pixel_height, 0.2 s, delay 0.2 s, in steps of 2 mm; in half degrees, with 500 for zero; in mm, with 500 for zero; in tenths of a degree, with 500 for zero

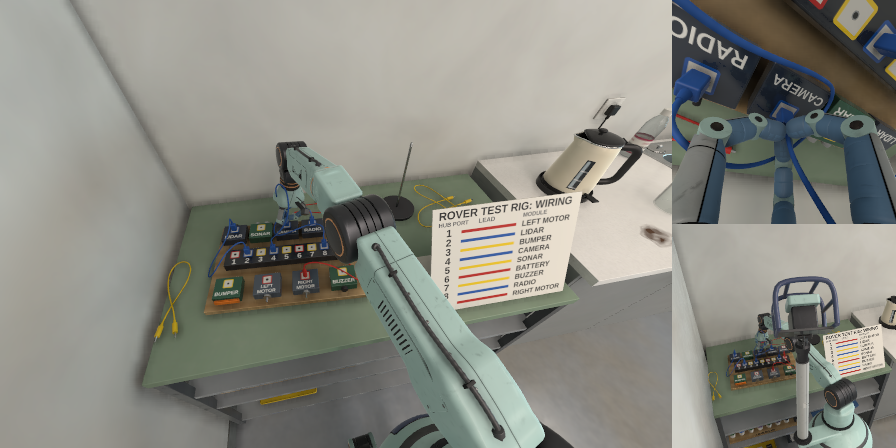R -165 627 610, -19 98 0, -97 -19 -15, 2, tips 0 -7 132, 10 5 133, -8 4 133. Base. Camera 1554, 0 73 68, 100 0 0

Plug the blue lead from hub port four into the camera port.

R285219461500500500498t500504497i494497496m507497496 B500500500
